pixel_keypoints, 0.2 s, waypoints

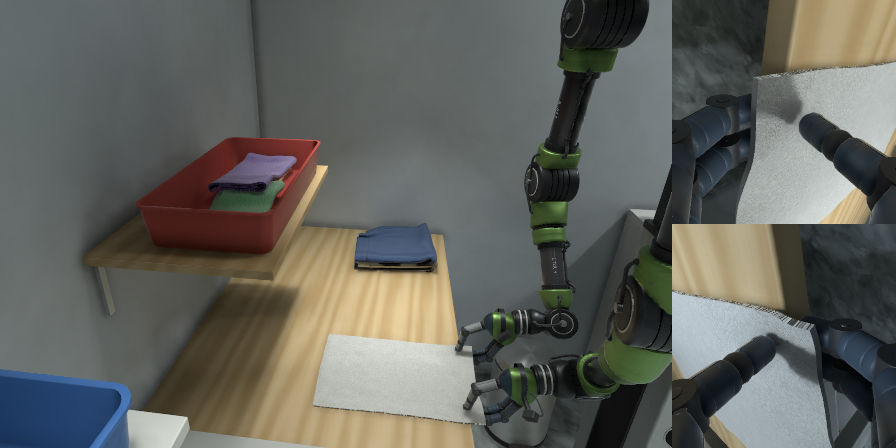R 330 326 1165, -68 61 40, 70 70 14, 14, tips 0 -14 146, 12 16 147, -12 19 146. L 304 406 991, -69 61 39, -72 -64 -26, 17, tips 0 18 145, 12 -16 146, -12 -16 147. Base. Camera 806, 0 -90 -43

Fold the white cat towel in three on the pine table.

R667649498625680498632689497t500506500i500495500m500496500 L685735498635767500642779497t500496500i500505500m500505500 B500500500
